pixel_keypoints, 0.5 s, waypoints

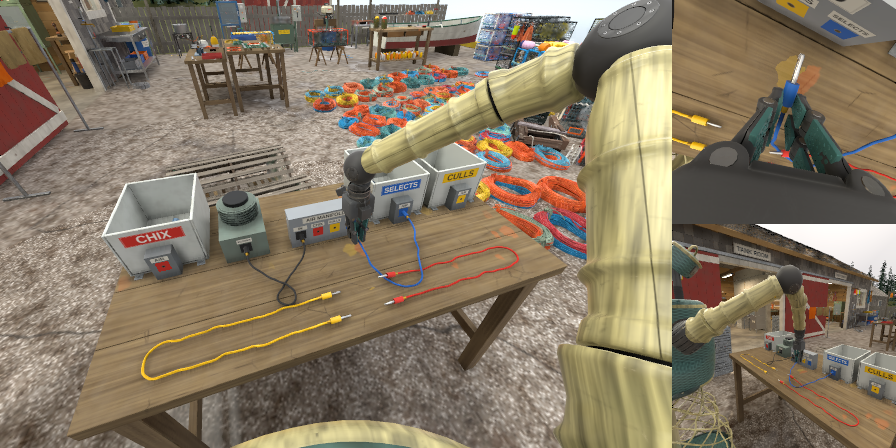R 63 32 852, 0 77 64, 91 -27 32, 14. Base. Head -11 40. Camera 1490, 0 -77 -64

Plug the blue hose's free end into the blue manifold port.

R527471556522516554528514547 B500500500
